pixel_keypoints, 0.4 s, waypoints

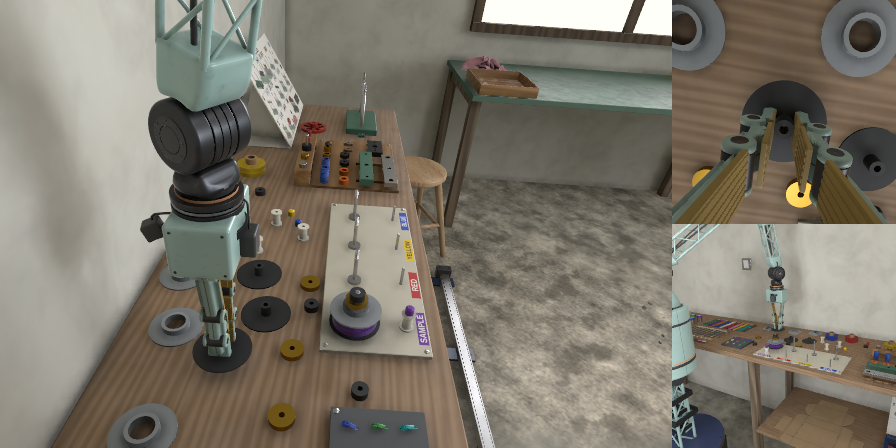R -177 174 706, -7 83 55, 4 -55 84, 19. Base. Camera 610, 6 -84 -55

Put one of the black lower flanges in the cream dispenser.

R465476605462575602465558589
